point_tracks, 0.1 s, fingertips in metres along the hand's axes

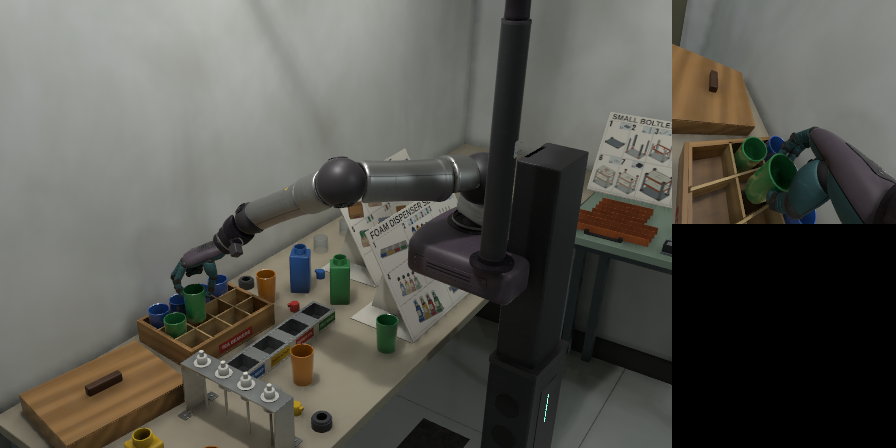R -346 164 1726, -17 90 41, -98 -12 -15, 46, tips 16 15 125, 24 76 125, 6 76 125, -10 43 56, -22 41 51. Base. Camera 1026, 0 -90 -43
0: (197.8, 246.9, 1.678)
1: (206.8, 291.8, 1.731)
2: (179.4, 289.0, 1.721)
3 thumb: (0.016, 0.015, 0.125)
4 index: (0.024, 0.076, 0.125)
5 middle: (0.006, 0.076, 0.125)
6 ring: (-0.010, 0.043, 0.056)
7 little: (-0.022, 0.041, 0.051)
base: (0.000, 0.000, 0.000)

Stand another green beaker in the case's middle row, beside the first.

0: (199.3, 260.4, 1.693)
1: (205.1, 304.2, 1.745)
2: (184.2, 302.1, 1.737)
3 thumb: (0.017, 0.032, 0.122)
4 index: (0.024, 0.068, 0.124)
5 middle: (0.005, 0.068, 0.123)
6 ring: (-0.011, 0.043, 0.056)
7 little: (-0.021, 0.041, 0.051)
